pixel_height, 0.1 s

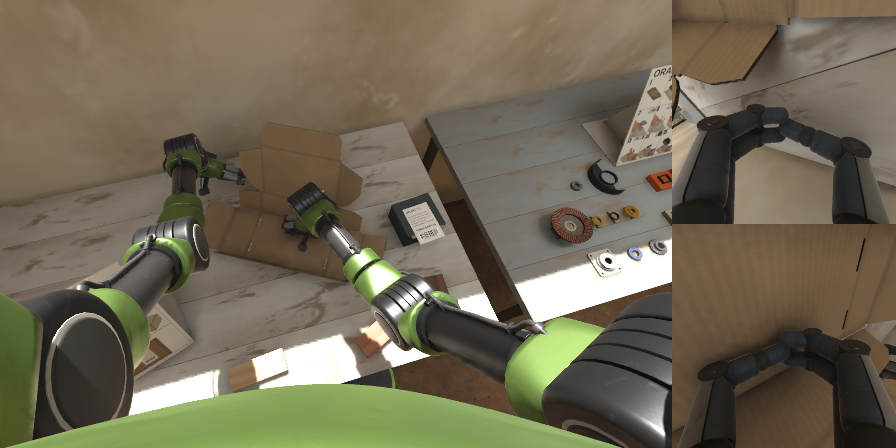R -124 897 418, -52 84 19, -82 -54 16, 0, tips 0 -3 128, 12 5 131, -12 5 131. L -298 870 582, 60 79 15, -78 53 33, 0, tips 0 4 128, 12 -5 130, -12 -4 130. Base. Camera 902, 0 90 44, 100 0 0

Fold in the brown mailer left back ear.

R294232000500500504500t500498500i500499499m500499499 L250184024491501496500t500499500i500500500m500500499 B500500500
